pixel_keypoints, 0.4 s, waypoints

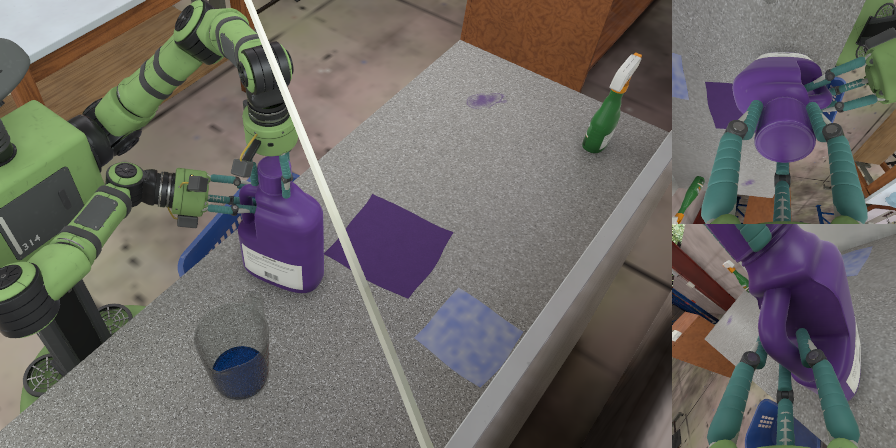R -149 -45 1207, 96 10 27, 9 77 -63, 34. L -102 -77 1113, -1 64 77, -100 4 -4, 56. Camera 1070, 1 -64 -77

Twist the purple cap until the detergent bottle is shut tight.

R353452500418456491419469508 L434353500420431502458433498
